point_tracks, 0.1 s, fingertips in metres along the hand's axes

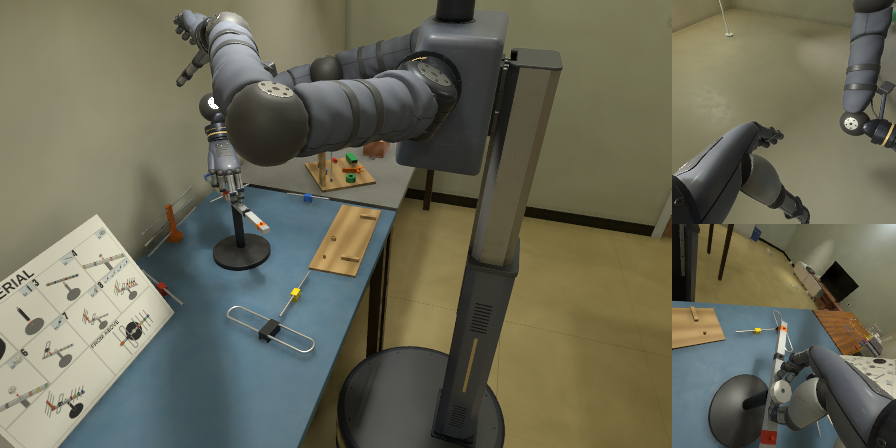R -258 -77 1217, 0 84 55, 31 52 -80, 39, tips 15 19 125, 24 73 126, 6 74 125, -10 40 66, -21 39 59. L -299 -330 952, -71 31 63, -2 88 -47, 96, tips 15 12 123, 21 -106 124, 4 -106 125, -13 -107 122, -28 -104 102. Camera 792, 0 -84 -55
0: (228.3, 149.7, 1.151)
1: (232.6, 187.5, 1.240)
2: (235.8, 198.4, 1.193)
3 thumb: (0.015, 0.019, 0.125)
4 index: (0.024, 0.073, 0.126)
5 middle: (0.006, 0.074, 0.125)
6 ring: (-0.010, 0.040, 0.066)
7 little: (-0.021, 0.039, 0.059)
10: (219.1, 23.5, 0.877)
11: (180.5, 79.6, 0.925)
12: (190.5, 37.8, 0.979)
13 thumb: (0.015, 0.012, 0.123)
14 index: (0.021, -0.106, 0.124)
15 middle: (0.004, -0.106, 0.125)
16 ring: (-0.013, -0.107, 0.122)
17 little: (-0.028, -0.104, 0.102)

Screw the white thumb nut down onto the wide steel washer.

0: (227.8, 149.8, 1.150)
1: (231.8, 188.4, 1.235)
2: (234.9, 197.6, 1.196)
3 thumb: (0.015, 0.024, 0.125)
4 index: (0.024, 0.066, 0.126)
5 middle: (0.006, 0.069, 0.125)
10: (218.8, 23.7, 0.876)
11: (180.3, 79.8, 0.925)
12: (190.2, 38.0, 0.979)
